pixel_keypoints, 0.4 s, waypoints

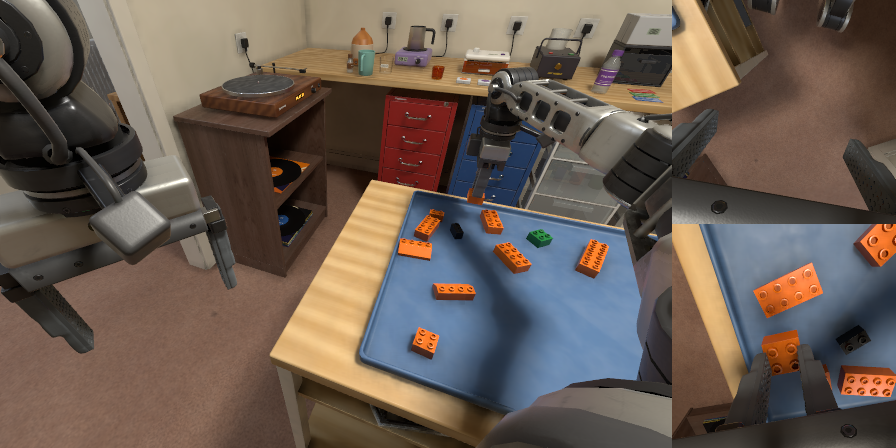R 312 -79 670, 0 78 63, -34 59 -73, 24. L -158 70 275, 0 78 62, -84 34 -43, 110. Base. Camera 1223, 0 -78 -62

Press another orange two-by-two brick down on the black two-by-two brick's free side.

R718383394688463394694471417 L260444498 B500500500
